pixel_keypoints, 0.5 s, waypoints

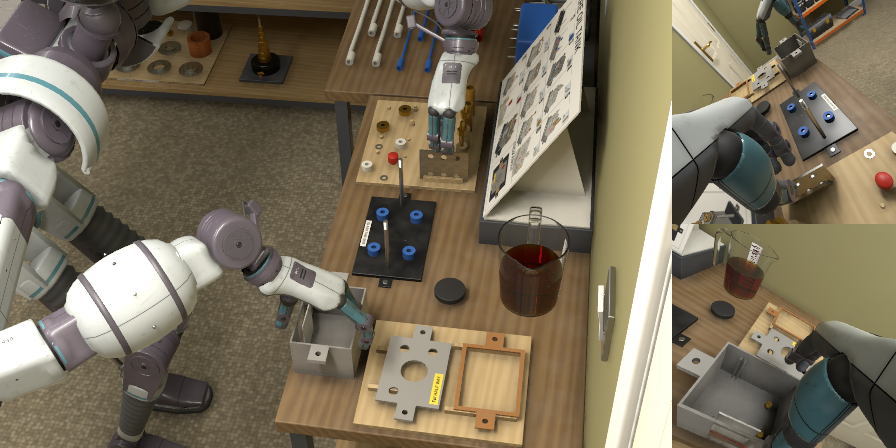R -21 168 1685, 10 68 73, 97 11 -23, 119, tips 22 -14 152, 30 129 154, 5 129 155. L 209 -166 1979, 7 71 70, 19 -69 69, 18, tips 21 -39 153, 34 -77 155, 9 -77 154. Base. Camera 2238, -7 -71 -70

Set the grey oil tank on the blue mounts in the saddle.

R484532509450601505531614508t500500500i500500500m500500500 L607296500608360501605382499t500500500i500500500m500500500 B500500500
